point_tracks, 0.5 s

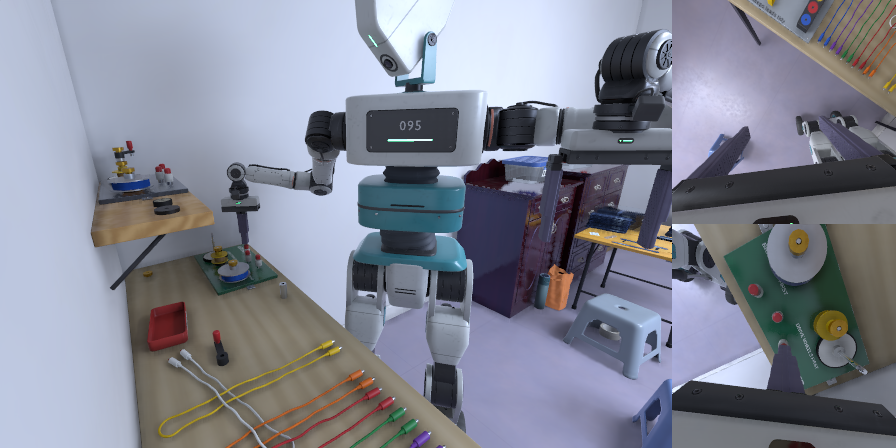R -343 61 1223, 3 95 31, -100 3 1, 0. L 417 19 524, 3 95 32, -96 -6 27, 128. Base. Camera 515, -3 -95 -32
0: (240.5, 208.6, 1.186)
1: (246.9, 239.1, 1.223)
2: (241.6, 239.3, 1.223)
10: (610.9, 160.1, 0.485)
11: (541.1, 231.9, 0.544)
12: (649.0, 238.4, 0.503)
base: (0.000, 0.000, 0.000)

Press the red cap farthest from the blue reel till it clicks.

0: (241.1, 213.8, 1.193)
1: (247.5, 244.0, 1.230)
2: (242.3, 244.1, 1.230)
10: (610.8, 160.1, 0.485)
11: (541.1, 231.9, 0.544)
12: (648.9, 238.4, 0.503)
